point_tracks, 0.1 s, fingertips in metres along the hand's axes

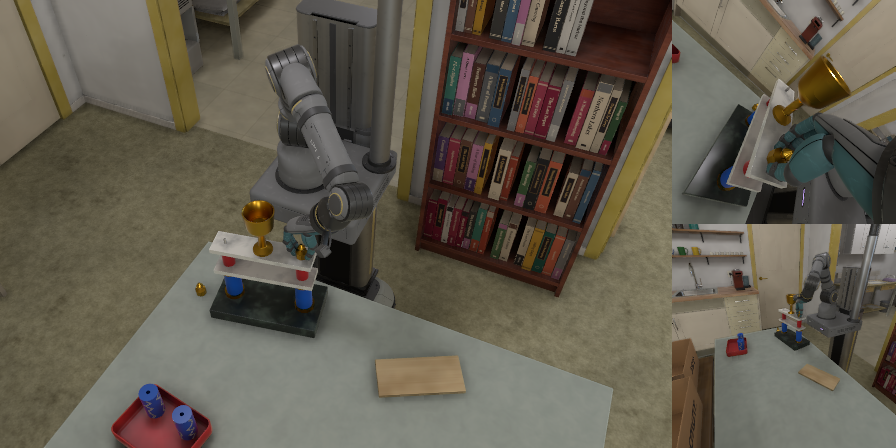R -70 58 1246, 0 69 72, -84 -39 37, 16, tips 13 24 104, 18 53 105, 3 52 105. Base. Camera 1954, 0 -69 -73
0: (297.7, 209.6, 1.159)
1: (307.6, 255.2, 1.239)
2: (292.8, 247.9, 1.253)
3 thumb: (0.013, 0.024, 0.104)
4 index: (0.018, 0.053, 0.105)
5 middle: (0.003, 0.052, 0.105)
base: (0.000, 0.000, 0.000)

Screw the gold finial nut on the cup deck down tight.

0: (297.7, 209.5, 1.160)
1: (304.1, 254.0, 1.242)
2: (296.2, 248.8, 1.251)
3 thumb: (0.015, 0.044, 0.096)
4 index: (0.017, 0.038, 0.099)
5 middle: (0.004, 0.045, 0.102)
